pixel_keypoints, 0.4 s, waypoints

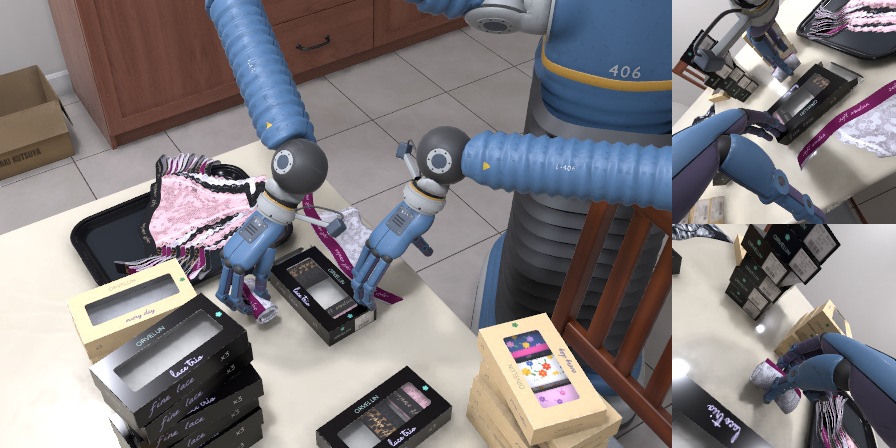R -129 122 1307, -3 77 64, -78 39 -50, 21, tips 15 24 144, 23 60 142, 6 60 142, -9 31 67. L 98 80 1324, 12 65 75, 80 -51 32, 116, tips 15 27 139, 23 -111 142, 6 -111 142, -10 -112 137. Camera 1016, -2 -74 -68

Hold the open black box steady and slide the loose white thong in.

R417507491426586489413597495t500503500i500498500m500498499r500501497 L554503501590540501527607502t500500500m501499500
